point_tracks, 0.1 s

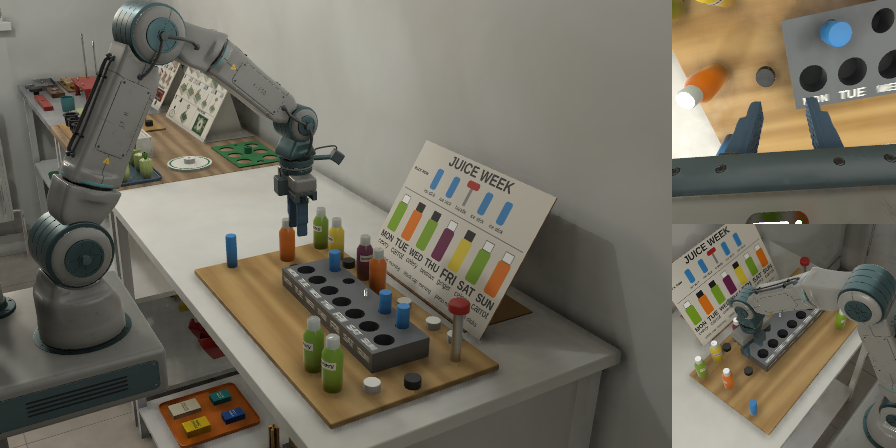R -80 3 1548, 0 92 39, 38 36 -85, 42. Base. Camera 1576, 1 -92 -38
0: (295.6, 170.3, 1.502)
1: (292.1, 219.4, 1.575)
2: (301.9, 230.1, 1.522)
base: (0.000, 0.000, 0.000)

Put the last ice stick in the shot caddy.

0: (273.1, 165.6, 1.518)
1: (269.9, 214.5, 1.590)
2: (280.4, 224.7, 1.539)
